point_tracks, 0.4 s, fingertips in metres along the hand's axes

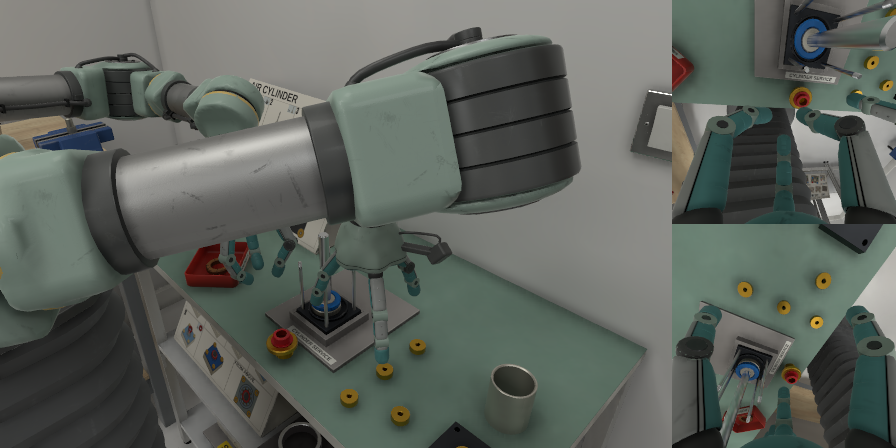R 48 120 681, 4 87 49, -81 32 -50, 142, tips 0 -82 147, 71 41 147, -71 41 147. L -114 67 747, 11 91 40, 97 -2 -22, 34, tips 0 25 147, 21 -12 147, -22 -13 147. Base. Camera 566, -3 -86 -50
0: (369.0, 235.4, 0.622)
1: (412.2, 287.1, 0.722)
2: (321.6, 335.0, 0.641)
3 thumb: (0.000, -0.082, 0.147)
4 index: (0.071, 0.041, 0.147)
5 middle: (-0.071, 0.041, 0.147)
10: (245.2, 193.2, 0.699)
11: (276.4, 267.0, 0.741)
12: (243.2, 267.1, 0.753)
13 thumb: (0.000, 0.025, 0.147)
14 index: (0.021, -0.012, 0.147)
15 middle: (-0.022, -0.013, 0.147)
base: (0.000, 0.000, 0.000)

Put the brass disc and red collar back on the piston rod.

0: (360.0, 265.8, 0.631)
1: (400.8, 311.2, 0.734)
2: (314.8, 364.8, 0.647)
10: (245.1, 215.2, 0.716)
11: (278.0, 285.5, 0.757)
12: (243.6, 289.5, 0.760)
14 index: (0.022, -0.012, 0.147)
